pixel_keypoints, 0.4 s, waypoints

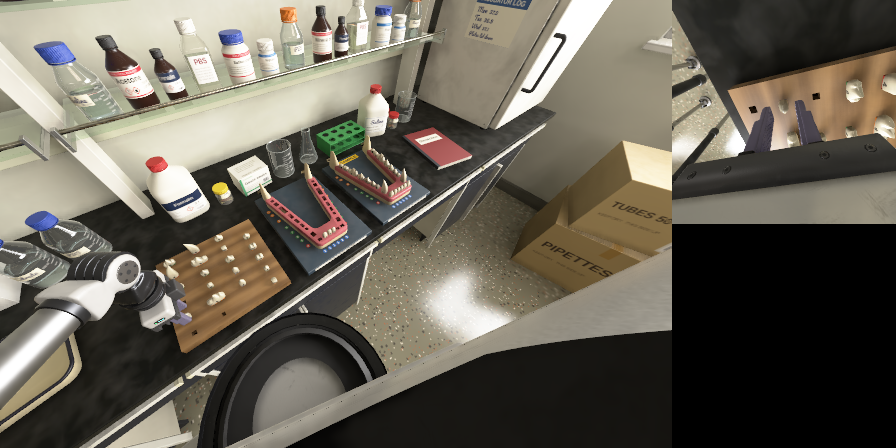R -370 214 539, 0 61 79, -60 -63 49, 30. Base. Camera 611, 0 -61 -79

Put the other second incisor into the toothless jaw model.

R319610529353647524348622523 B500500500
